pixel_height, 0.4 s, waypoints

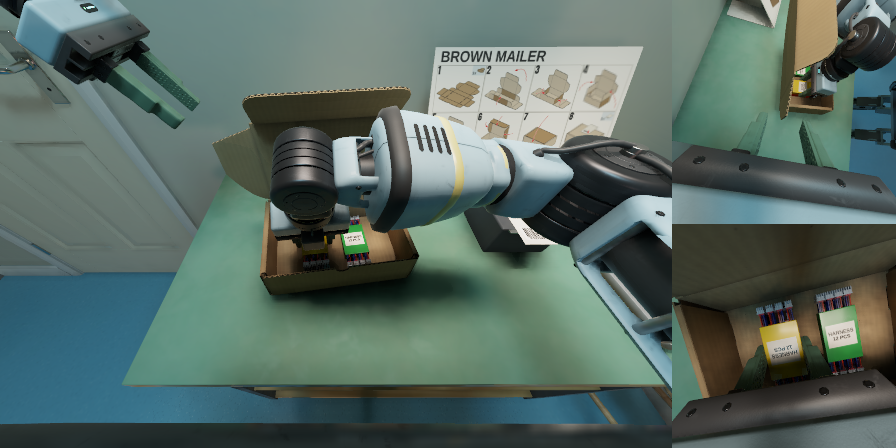R -42 351 260, -4 96 29, 99 0 14, 46. L -213 137 325, 59 81 0, 1 -1 -100, 46. Base. Head 0 50. Camera 387, 0 76 65, 100 0 0

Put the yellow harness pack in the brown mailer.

R313238037500500500514 L179107250 B500500500
